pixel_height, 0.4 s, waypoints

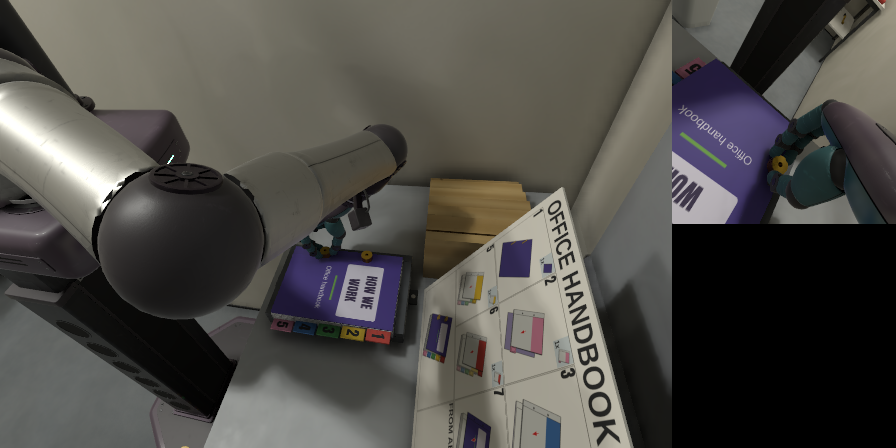R -91 524 432, 0 100 -1, -99 0 10, 12, tips 15 32 124, 24 59 126, 6 59 125, -10 43 56, -22 42 51. Base. Camera 586, -10 72 68, 99 13 0

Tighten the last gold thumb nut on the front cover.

R324249061501615500488t502515495i499493498m500495498r500500500l501500500 B500500500
